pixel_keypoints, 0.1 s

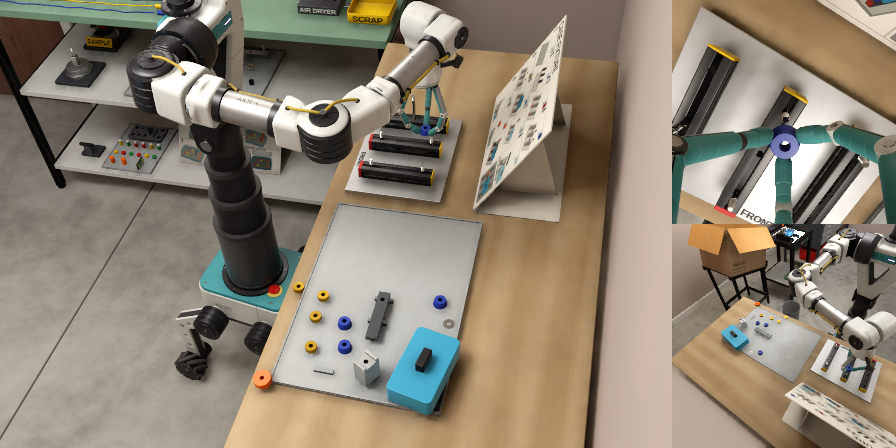R 211 -227 1953, 10 68 72, -27 72 -64, 21, tips 0 -17 198, 15 9 199, -14 7 199. Base. Camera 1375, -9 -68 -72

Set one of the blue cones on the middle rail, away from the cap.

R587296501589352499588362504t501515496i479486490m518491493 B500500500
